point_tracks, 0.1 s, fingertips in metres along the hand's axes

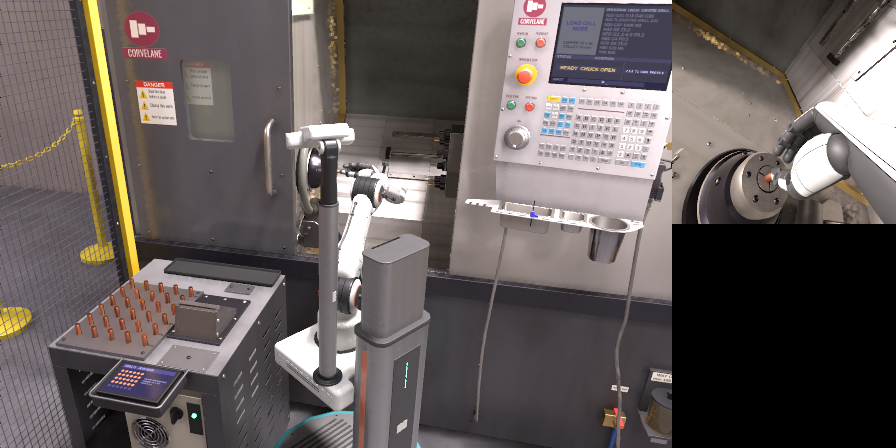R 44 -239 2333, -95 -15 26, 30 -38 88, 18, tips 21 47 176, 34 86 178, 9 86 178, -14 57 93, -31 56 84. Base. Camera 1863, 1 -92 -40
0: (370.7, 173.0, 2.302)
1: (343.5, 170.9, 2.317)
2: (345.9, 168.5, 2.350)
3 thumb: (0.021, 0.047, 0.176)
4 index: (0.034, 0.086, 0.178)
5 middle: (0.009, 0.086, 0.178)
6 ring: (-0.014, 0.057, 0.093)
7 little: (-0.031, 0.056, 0.084)
base: (0.000, 0.000, 0.000)

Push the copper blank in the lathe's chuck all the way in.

0: (370.5, 173.0, 2.302)
1: (343.4, 170.9, 2.317)
2: (345.8, 168.5, 2.350)
6 ring: (-0.014, 0.057, 0.094)
7 little: (-0.031, 0.056, 0.083)
